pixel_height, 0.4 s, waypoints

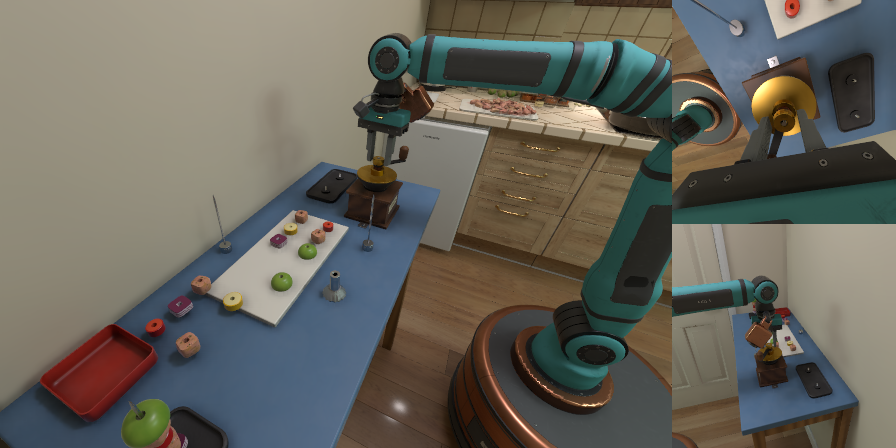R 117 310 713, 0 100 0, -84 0 54, 37. Camera 475, 2 59 81, 100 -3 0

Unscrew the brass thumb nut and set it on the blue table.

R378157166500590500463
